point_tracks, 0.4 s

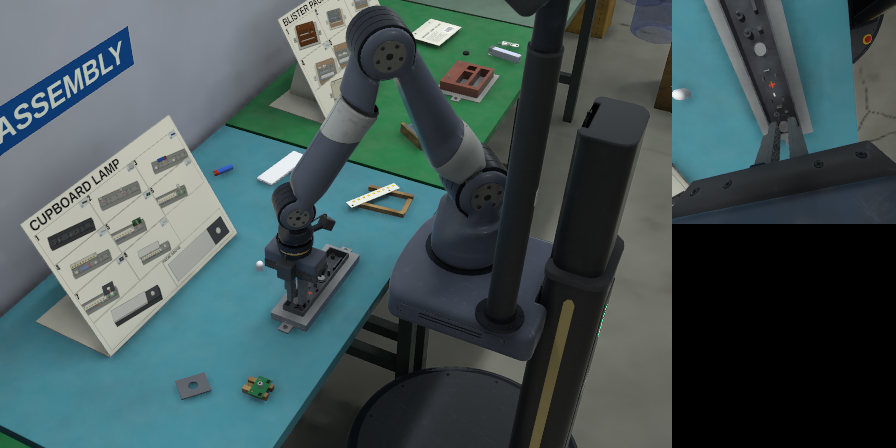R -76 141 1659, 0 78 63, 89 29 -36, 14. Base. Camera 1204, 0 -78 -63
0: (294.3, 248.4, 1.584)
1: (288.6, 292.1, 1.666)
2: (303.6, 297.6, 1.653)
base: (0.000, 0.000, 0.000)

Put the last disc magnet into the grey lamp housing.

0: (294.8, 254.1, 1.593)
1: (289.8, 297.5, 1.674)
2: (303.2, 302.5, 1.663)
